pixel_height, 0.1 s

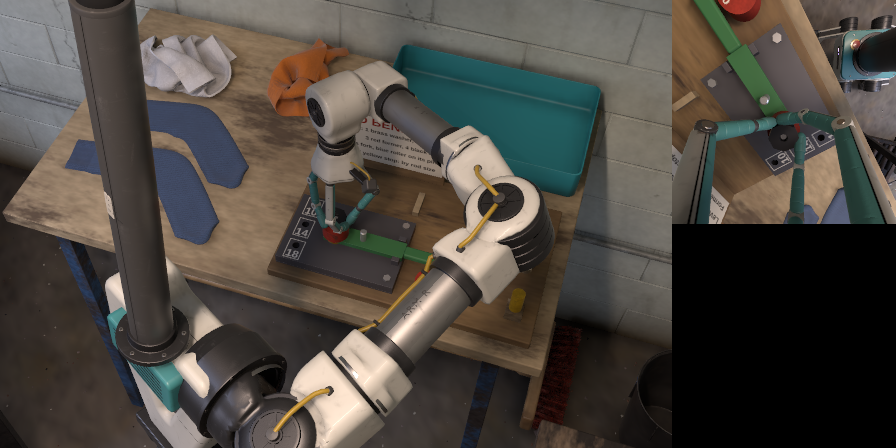R -12 1238 938, 0 100 -2, -99 0 -16, 25, tips 0 -18 196, 10 -11 193, 2 24 194. Camera 1330, -1 80 60, 100 1 0

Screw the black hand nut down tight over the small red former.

R336218094500520501486t500507499i493513500m494478499
